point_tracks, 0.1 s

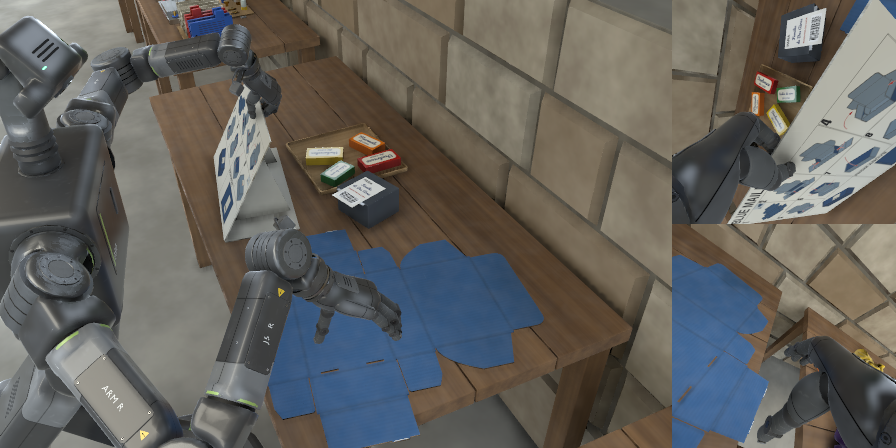R 31 170 999, 6 79 61, 98 -17 13, 96, tips 15 -12 123, 21 106 124, 4 106 125, -13 107 122, -28 104 102. L -199 -275 1577, -35 48 80, -93 -19 -30, 0, tips 15 -38 124, 21 -51 126, 4 -52 125, -13 -51 122, -28 -53 109. Base. Camera 973, -6 -79 -61
0: (351.3, 273.7, 0.926)
1: (318.9, 335.9, 0.992)
2: (389.3, 322.3, 1.006)
3: (0.015, -0.012, 0.123)
4: (0.021, 0.106, 0.124)
5: (0.004, 0.106, 0.125)
6: (-0.013, 0.107, 0.122)
7: (-0.028, 0.104, 0.102)
10: (269.4, 83.4, 1.481)
11: (252.8, 113.7, 1.574)
12: (260.4, 115.6, 1.580)
13: (0.015, -0.038, 0.124)
14: (0.021, -0.051, 0.126)
15: (0.004, -0.052, 0.125)
16: (-0.013, -0.051, 0.122)
17: (-0.028, -0.053, 0.109)
base: (0.000, 0.000, 0.000)

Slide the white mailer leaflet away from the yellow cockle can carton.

0: (351.2, 273.8, 0.926)
1: (318.7, 335.9, 0.992)
2: (389.1, 322.3, 1.006)
10: (268.5, 81.8, 1.486)
11: (252.0, 112.1, 1.579)
12: (259.7, 113.9, 1.585)
13: (0.016, -0.049, 0.120)
14: (0.020, -0.044, 0.123)
15: (0.004, -0.051, 0.124)
16: (-0.012, -0.049, 0.121)
17: (-0.028, -0.052, 0.109)
